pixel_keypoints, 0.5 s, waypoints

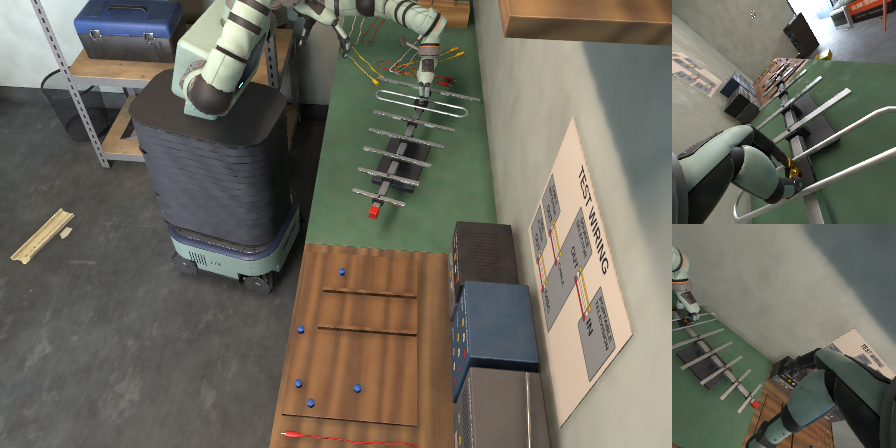R -27 -383 1229, 0 65 76, 95 23 -20, 81, tips 13 -10 103, 18 89 104, 3 90 105. L 249 -366 1650, 1 65 76, 5 -75 65, 9, tips 13 -24 104, 13 -55 105, 5 -37 62. Base. Camera 1134, -1 -65 -76

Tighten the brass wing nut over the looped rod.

R486158500t500500500i500500500 L590257500586308498583314502t500491498i501509498m500500495 B500500500
